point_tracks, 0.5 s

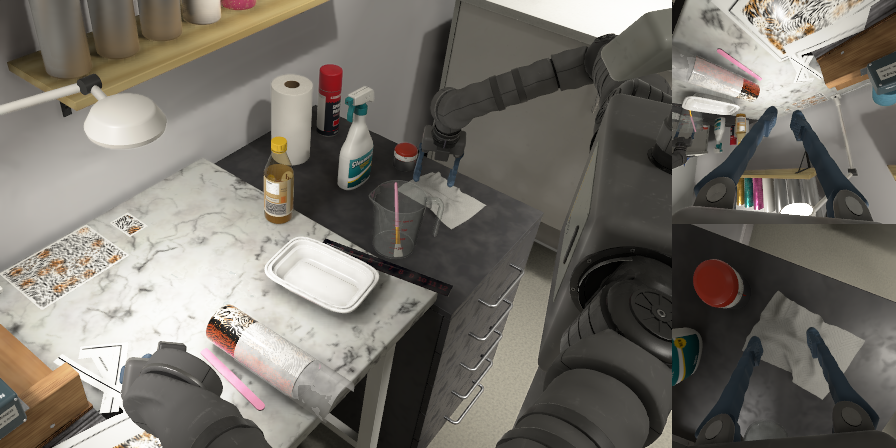R 250 -121 1696, -5 56 83, 98 16 -6, 71. L -240 199 914, -30 9 95, -95 -15 -29, 22. Camera 1047, 6 -76 -65
0: (441.6, 144.8, 1.596)
1: (415.5, 172.8, 1.698)
2: (450.9, 178.5, 1.693)
10: (165.5, 378.8, 0.800)
11: (144.7, 366.1, 0.908)
12: (176.0, 368.7, 0.920)

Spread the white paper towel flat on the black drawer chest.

0: (448.0, 146.5, 1.596)
1: (417.6, 177.5, 1.685)
2: (450.6, 174.6, 1.707)
